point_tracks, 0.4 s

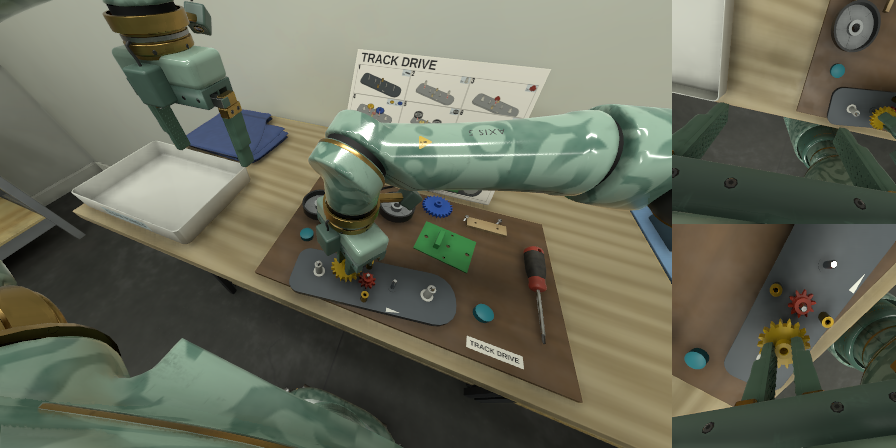R 19 66 389, 0 63 78, 51 67 -54, 17. L -186 -114 336, 0 63 78, 93 28 -23, 110. Base. Camera 426, 0 -63 -78
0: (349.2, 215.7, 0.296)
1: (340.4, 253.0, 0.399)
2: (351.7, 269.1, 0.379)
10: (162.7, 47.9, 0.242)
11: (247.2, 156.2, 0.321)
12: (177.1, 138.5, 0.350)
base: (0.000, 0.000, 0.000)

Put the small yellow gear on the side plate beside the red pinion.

0: (348.9, 218.4, 0.300)
1: (342.7, 258.2, 0.399)
2: (348.8, 266.9, 0.388)
10: (162.3, 47.8, 0.242)
11: (247.0, 156.1, 0.321)
12: (176.8, 138.4, 0.350)
